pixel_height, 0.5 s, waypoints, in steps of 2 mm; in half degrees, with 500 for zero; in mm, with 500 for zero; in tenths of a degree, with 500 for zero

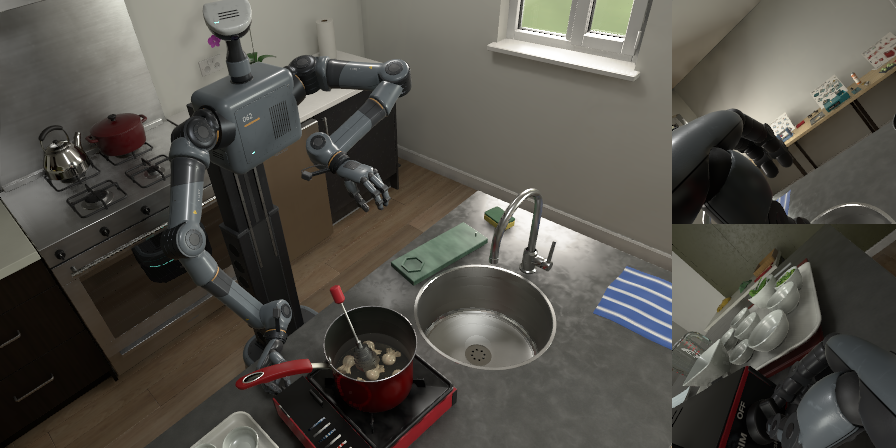R -264 1147 767, 59 25 -77, -81 21 -55, 3, tips 18 36 122, 24 58 126, 6 53 123, -14 43 56. L 12 805 1077, 40 84 -36, -64 54 55, 50, tips 17 -13 123, 27 -79 124, 6 -80 125, -13 -40 67. Base. Camera 2100, -7 62 78, 99 11 0

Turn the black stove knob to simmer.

R283386477509503491497t500499500i500501500m500501500r500500500 L373204647500500500501t500500500i500500500m500500500r500500500 B500500501
